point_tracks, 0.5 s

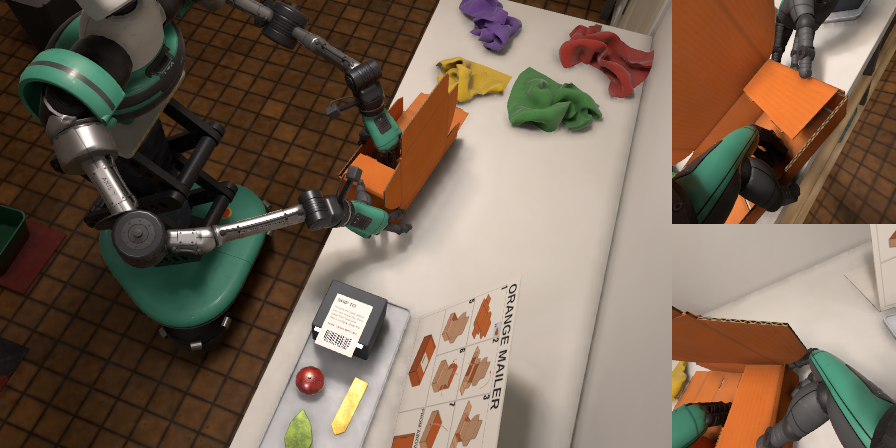R 99 -53 1459, 25 -40 88, 80 60 4, 96, tips 17 -13 123, 21 102 125, 4 132 119, -12 61 125, -18 34 83. L 84 -162 1581, -17 37 91, -66 -73 17, 44, tips 15 -19 125, 20 -81 125, 4 -76 125, -12 -71 121, -27 -73 109. Base. Camera 2073, 0 -54 -84
0: (368.8, 220.6, 1.354)
1: (359.1, 183.2, 1.457)
2: (401.1, 214.9, 1.462)
3: (0.017, -0.013, 0.123)
4: (0.021, 0.102, 0.125)
5: (0.004, 0.132, 0.119)
6: (-0.012, 0.061, 0.125)
7: (-0.018, 0.034, 0.083)
10: (382.1, 129.8, 1.471)
11: (361.3, 145.5, 1.586)
12: (379.4, 164.6, 1.575)
13: (0.015, -0.019, 0.125)
14: (0.020, -0.081, 0.125)
15: (0.004, -0.076, 0.125)
16: (-0.012, -0.071, 0.121)
17: (-0.027, -0.073, 0.109)
base: (0.000, 0.000, 0.000)

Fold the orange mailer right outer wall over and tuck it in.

0: (367.6, 221.6, 1.370)
1: (358.2, 186.4, 1.476)
2: (400.9, 216.3, 1.476)
3: (0.008, -0.007, 0.123)
4: (0.020, 0.099, 0.126)
6: (-0.013, 0.065, 0.127)
10: (381.4, 135.5, 1.489)
11: (359.8, 148.4, 1.603)
12: (376.2, 167.0, 1.596)
13: (0.015, -0.020, 0.125)
14: (0.021, -0.076, 0.126)
